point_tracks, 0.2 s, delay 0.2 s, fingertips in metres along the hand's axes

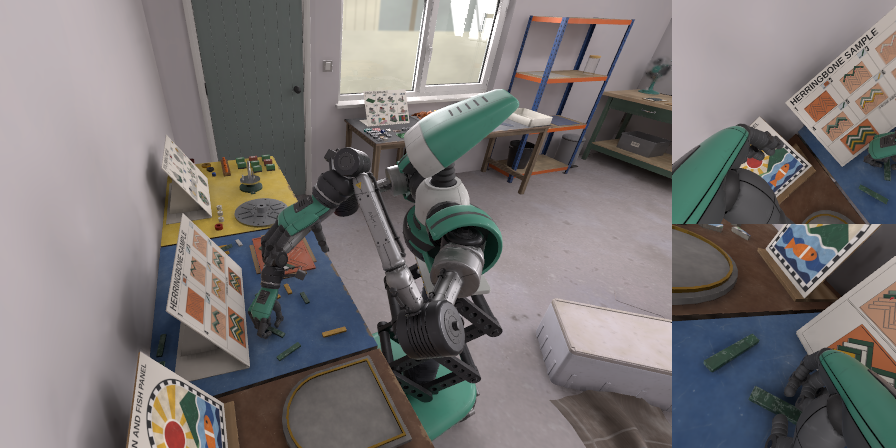R -190 325 1024, 15 88 46, -47 47 -75, 11, tips 18 29 107, 17 66 108, 7 44 74, -10 40 66, -21 39 59. L -81 55 706, -3 84 55, 98 -9 18, 96, tips 15 12 123, 21 -106 124, 4 -106 125, -13 -107 122, -28 -104 102. Base. Camera 837, 3 -84 -55
0: (262.4, 299.8, 0.969)
1: (275.4, 326.9, 1.035)
2: (269.2, 334.1, 1.012)
3 thumb: (0.018, 0.029, 0.107)
4 index: (0.017, 0.066, 0.108)
5 middle: (0.007, 0.044, 0.074)
6 ring: (-0.010, 0.040, 0.066)
7 little: (-0.021, 0.039, 0.059)
10: (294.2, 199.0, 0.641)
11: (323.7, 246.6, 0.717)
12: (268.1, 252.2, 0.696)
13 thumb: (0.015, 0.012, 0.123)
14 index: (0.021, -0.106, 0.124)
15 middle: (0.004, -0.106, 0.125)
16 ring: (-0.013, -0.107, 0.122)
17 little: (-0.028, -0.104, 0.102)
base: (0.000, 0.000, 0.000)

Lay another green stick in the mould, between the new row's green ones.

0: (262.3, 299.8, 0.969)
1: (274.6, 327.7, 1.033)
2: (269.7, 333.4, 1.014)
3 thumb: (0.018, 0.034, 0.107)
4 index: (0.018, 0.061, 0.108)
6 ring: (-0.010, 0.040, 0.065)
10: (294.4, 198.8, 0.641)
11: (323.8, 246.4, 0.717)
12: (268.2, 252.0, 0.696)
